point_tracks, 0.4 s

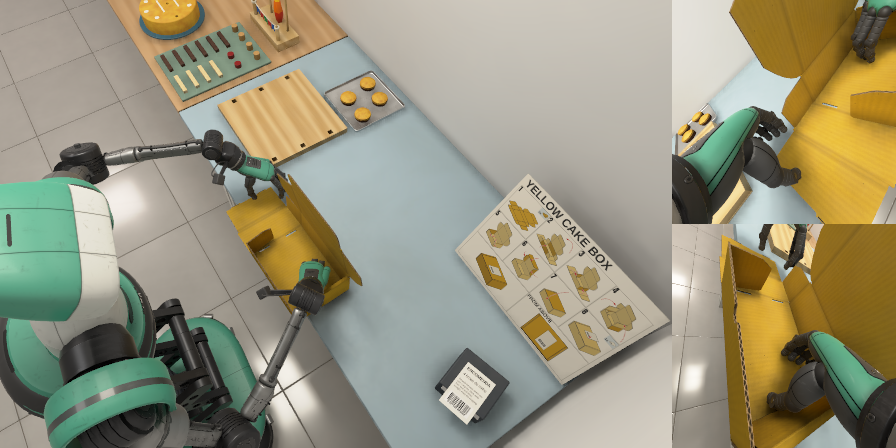R -70 166 1267, 1 48 88, 6 -87 48, 63, tips 15 8 124, 21 86 125, 4 85 125, -13 86 122, -27 87 110. L -197 -84 1377, 9 61 79, -100 9 4, 62, tips 15 -8 124, 21 -85 125, 4 -86 125, -13 -86 122, -27 -84 111. Base. Camera 1965, -1 -48 -88
0: (305.4, 267.4, 1.162)
1: (307.1, 300.5, 1.247)
2: (309.9, 271.1, 1.287)
3: (0.015, 0.008, 0.124)
4: (0.021, 0.086, 0.125)
5: (0.004, 0.085, 0.125)
6: (-0.013, 0.086, 0.122)
7: (-0.027, 0.087, 0.110)
10: (257.5, 164.5, 1.282)
11: (252.5, 195.0, 1.379)
12: (280.6, 192.4, 1.376)
13: (0.015, -0.008, 0.124)
14: (0.021, -0.085, 0.125)
15: (0.004, -0.086, 0.125)
16: (-0.013, -0.086, 0.122)
17: (-0.027, -0.084, 0.111)
base: (0.000, 0.000, 0.000)

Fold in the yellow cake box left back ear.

0: (306.0, 270.1, 1.172)
1: (307.3, 303.2, 1.256)
2: (310.0, 273.6, 1.297)
3: (0.014, 0.008, 0.124)
4: (0.020, 0.082, 0.126)
5: (0.004, 0.091, 0.127)
7: (-0.028, 0.090, 0.109)
10: (272.2, 172.3, 1.273)
11: (267.2, 202.4, 1.371)
12: (295.5, 199.1, 1.366)
14: (0.021, -0.084, 0.125)
15: (0.004, -0.085, 0.125)
17: (-0.028, -0.088, 0.109)
